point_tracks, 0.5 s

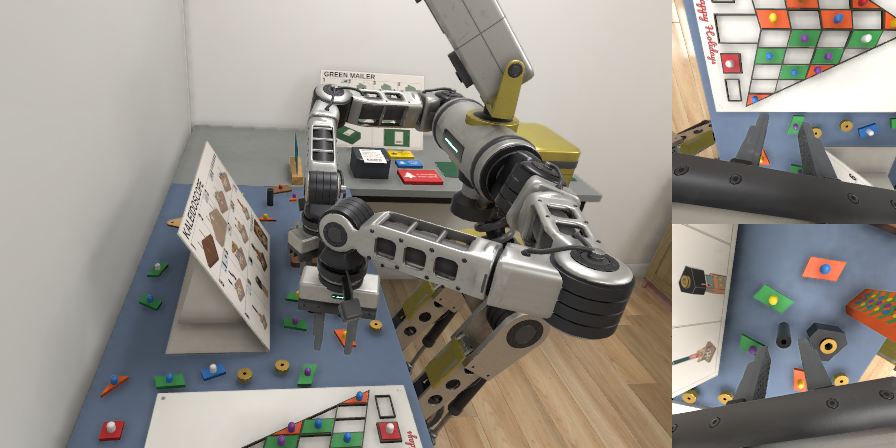R -44 114 994, -9 87 49, 80 -23 56, 33. L -4 182 742, -9 87 49, -99 -13 5, 35. Base. Camera 675, 9 -87 -49
0: (317.8, 228.1, 0.935)
1: (302.8, 282.3, 0.979)
2: (324.2, 274.5, 1.009)
10: (339.8, 277.9, 0.683)
11: (314.7, 338.9, 0.743)
12: (350.4, 344.0, 0.741)
base: (0.000, 0.000, 0.000)

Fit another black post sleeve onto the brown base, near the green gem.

0: (317.1, 236.7, 0.945)
1: (302.2, 290.0, 0.989)
2: (323.4, 282.1, 1.019)
10: (339.8, 277.8, 0.683)
11: (314.7, 338.9, 0.743)
12: (350.4, 343.9, 0.741)
